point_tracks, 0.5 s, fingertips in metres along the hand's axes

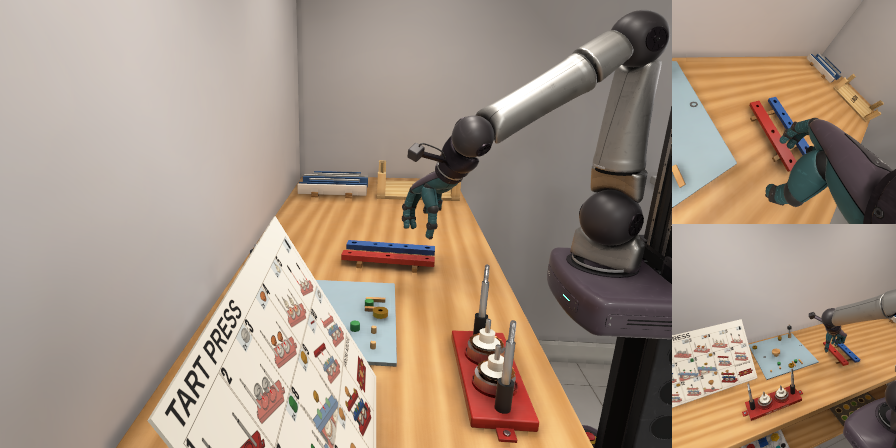R 180 7 1090, -10 97 24, -37 -26 89, 64, tips 15 7 124, 24 86 125, 7 86 125, -10 40 66, -21 40 59. Base. Camera 488, 0 -95 -32
0: (426.3, 171.2, 1.061)
1: (428.9, 231.8, 1.052)
2: (408.9, 221.5, 1.127)
3 thumb: (0.015, 0.007, 0.124)
4 index: (0.024, 0.086, 0.125)
5 middle: (0.007, 0.086, 0.125)
6 ring: (-0.010, 0.040, 0.066)
7 little: (-0.021, 0.040, 0.059)
base: (0.000, 0.000, 0.000)

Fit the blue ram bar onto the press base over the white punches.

0: (401.0, 176.2, 1.174)
1: (398.8, 231.1, 1.171)
2: (395.9, 220.0, 1.251)
